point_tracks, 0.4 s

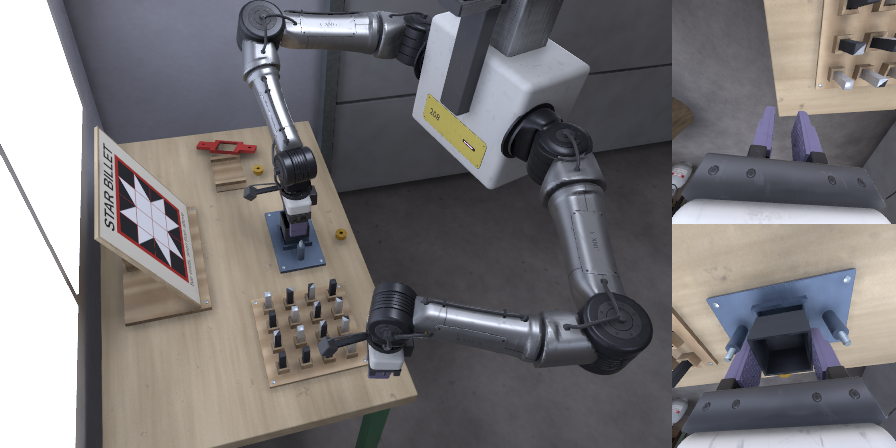R -97 -9 1291, -7 66 75, -28 -73 62, 58. L 76 252 985, -7 66 75, -2 -75 66, 24. Camera 1034, 7 -66 -75
0: (294.4, 183.0, 1.201)
1: (297.7, 231.5, 1.267)
2: (290.1, 207.4, 1.315)
10: (386.8, 328.8, 0.895)
11: (376.6, 352.1, 1.000)
12: (378.3, 374.5, 0.971)

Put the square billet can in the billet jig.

0: (294.2, 183.3, 1.203)
1: (296.9, 230.2, 1.272)
2: (290.3, 209.2, 1.314)
10: (386.7, 328.9, 0.896)
11: (376.5, 352.1, 1.000)
12: (378.2, 374.5, 0.971)
